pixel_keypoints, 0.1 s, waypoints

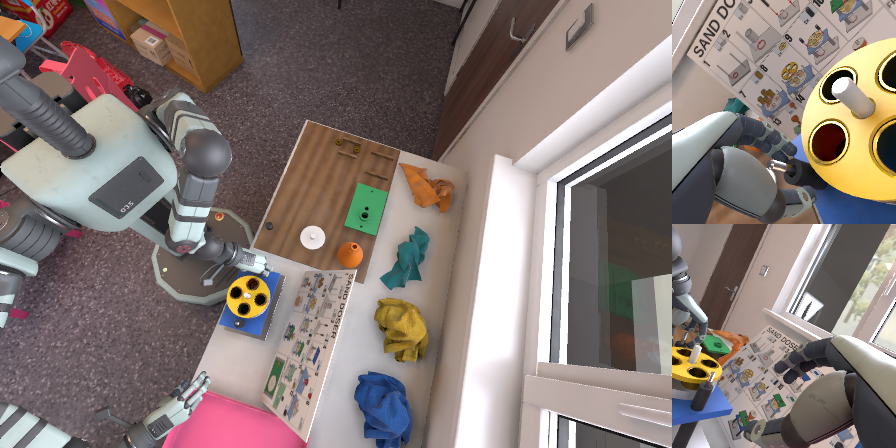R -333 370 711, 20 -29 93, 86 -40 -31, 50, tips 13 8 105, 20 71 105, 5 71 105, -8 34 55. L -237 140 912, -9 33 94, -99 -17 -3, 31, tips 13 -18 104, 20 -62 105, 5 -62 106, -8 -34 54. Base. Camera 1829, 10 -35 -93

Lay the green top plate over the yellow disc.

R319803499347738501370727499t500500500i500500500m500500500r500500499 L414551483413564485427567484t500500500i500500500m500500500r500500501 B500500500
